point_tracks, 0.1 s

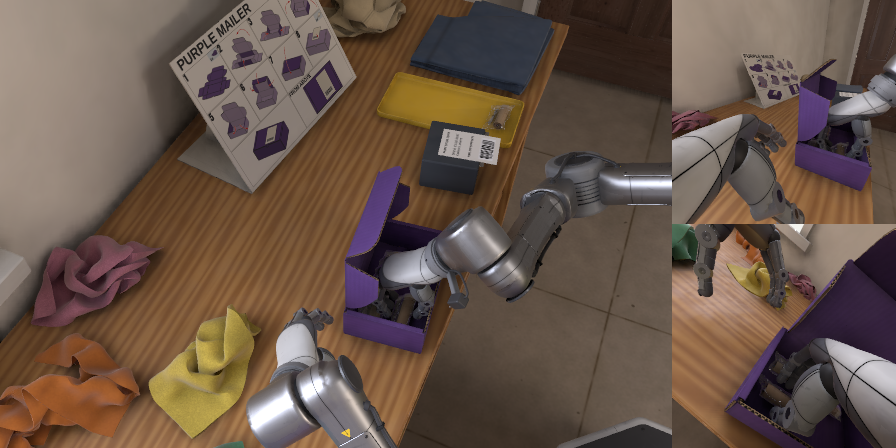R 114 147 1205, 9 65 75, -95 -18 27, 34, tips 15 26 134, 25 77 136, 7 76 135, -11 73 132. L 1 196 1097, 49 26 83, 43 76 -49, 89, tips 10 2 134, 25 -103 135, 6 -104 135, -12 -104 131. Base. Camera 1832, -1 -64 -77
0: (400.5, 266.5, 1.115)
1: (417.5, 312.7, 1.198)
2: (386.5, 305.9, 1.212)
3: (0.015, 0.026, 0.134)
4: (0.025, 0.077, 0.136)
5: (0.007, 0.076, 0.135)
6: (-0.011, 0.073, 0.132)
10: (294.2, 339.7, 0.997)
11: (351.0, 379.9, 1.071)
12: (321.0, 320.3, 1.124)
13: (0.010, 0.002, 0.134)
14: (0.025, -0.103, 0.135)
15: (0.006, -0.104, 0.135)
16: (-0.012, -0.104, 0.131)
base: (0.000, 0.000, 0.000)

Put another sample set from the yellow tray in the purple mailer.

0: (400.9, 266.3, 1.114)
1: (418.3, 312.9, 1.196)
2: (385.3, 305.5, 1.212)
3: (0.015, 0.024, 0.134)
5: (0.007, 0.078, 0.136)
6: (-0.011, 0.074, 0.131)
10: (294.2, 339.5, 0.997)
11: (351.0, 379.9, 1.070)
12: (321.0, 320.3, 1.124)
13: (0.010, 0.001, 0.134)
15: (0.006, -0.103, 0.135)
